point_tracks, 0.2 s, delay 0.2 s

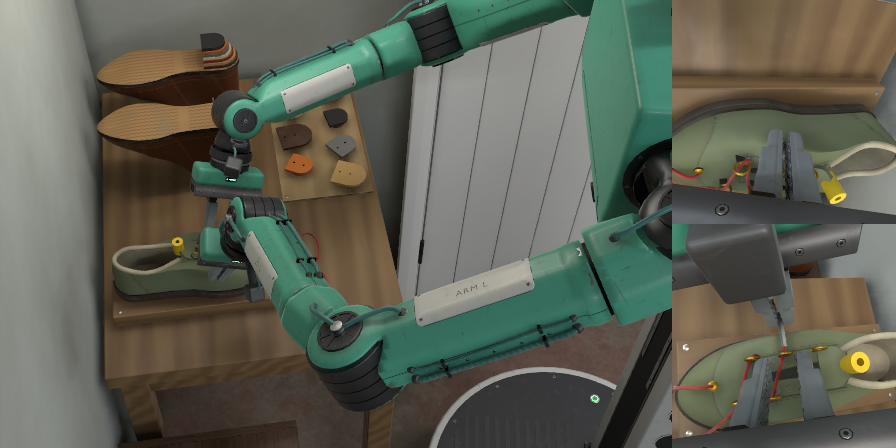R -196 22 1669, -18 95 26, -94 -8 -34, 22. L -195 80 1647, -38 41 83, -92 -11 -36, 4. Base. Camera 1450, 0 -63 -78
0: (228.2, 166.8, 1.637)
1: (229.7, 237.1, 1.676)
2: (205.0, 235.2, 1.661)
10: (238.4, 242.8, 1.548)
11: (209.6, 271.0, 1.643)
12: (223.8, 272.4, 1.652)
base: (0.000, 0.000, 0.000)

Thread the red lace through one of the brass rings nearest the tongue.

0: (211.9, 168.6, 1.609)
1: (228.1, 235.5, 1.661)
2: (202.6, 237.7, 1.653)
10: (254.3, 237.3, 1.547)
11: (213.2, 265.9, 1.630)
12: (224.2, 268.8, 1.639)
